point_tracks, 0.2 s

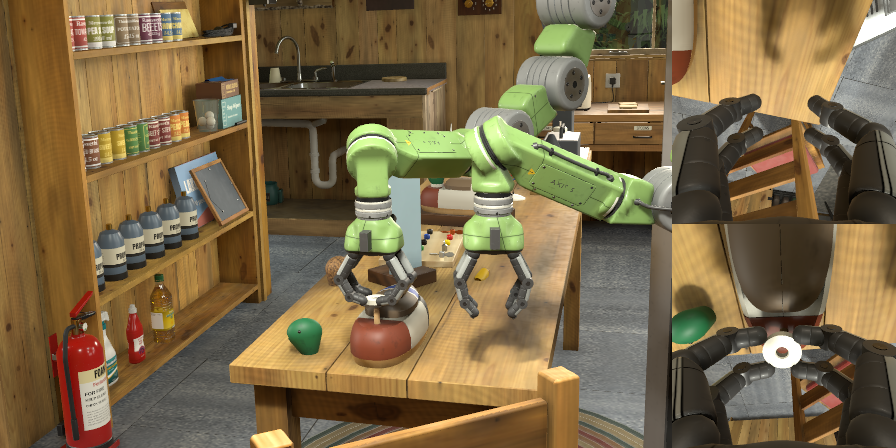R 67 133 1489, 4 97 23, 93 4 -36, 20, tips 18 -21 129, 18 15 130, -18 14 129, -18 -17 130. L 246 129 1417, 3 98 22, 99 -1 -11, 43, tips 18 30 147, 18 -29 147, -18 -29 146, -18 30 147. Base. Camera 1375, -4 -97 -23
0: (373.2, 232.7, 1.462)
1: (363.9, 302.1, 1.496)
2: (387.0, 304.0, 1.482)
3: (0.018, -0.021, 0.129)
4: (0.018, 0.015, 0.130)
5: (-0.018, 0.014, 0.129)
6: (-0.018, -0.017, 0.130)
10: (492.0, 230.4, 1.391)
11: (511.6, 304.7, 1.414)
12: (471.1, 304.5, 1.420)
13: (0.018, 0.030, 0.147)
14: (0.018, -0.029, 0.147)
15: (-0.018, -0.029, 0.146)
16: (-0.018, 0.030, 0.147)
base: (0.000, 0.000, 0.000)

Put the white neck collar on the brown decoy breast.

0: (373.8, 234.7, 1.461)
1: (365.2, 303.9, 1.495)
2: (386.3, 305.7, 1.483)
3: (0.018, -0.022, 0.129)
4: (0.018, 0.012, 0.128)
5: (-0.018, 0.012, 0.128)
6: (-0.018, -0.012, 0.128)
10: (492.0, 230.4, 1.391)
11: (511.5, 304.7, 1.414)
12: (471.2, 304.5, 1.421)
